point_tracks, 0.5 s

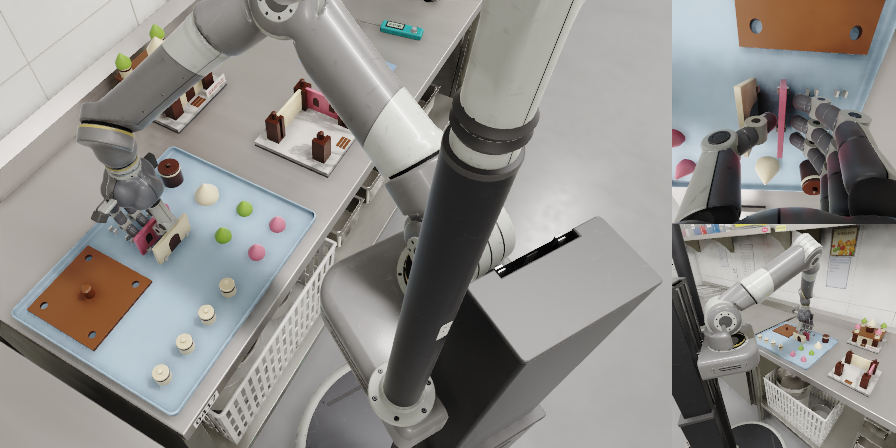R -381 -2 1174, -1 56 83, -88 -41 26, 19, tips 0 -22 176, 30 20 178, 0 20 178, -30 20 178. Base. Camera 1031, 1 -56 -83
0: (132.9, 186.0, 1.075)
1: (156.7, 225.8, 1.169)
2: (141.9, 218.2, 1.179)
3: (0.000, -0.022, 0.176)
4: (0.030, 0.020, 0.178)
5: (0.000, 0.020, 0.178)
6: (-0.030, 0.020, 0.178)
base: (0.000, 0.000, 0.000)

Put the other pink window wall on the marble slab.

0: (132.9, 185.9, 1.075)
1: (153.5, 224.2, 1.171)
2: (145.0, 219.8, 1.177)
3: (0.000, -0.012, 0.176)
4: (0.030, 0.011, 0.178)
5: (0.000, 0.013, 0.178)
6: (-0.030, 0.011, 0.178)
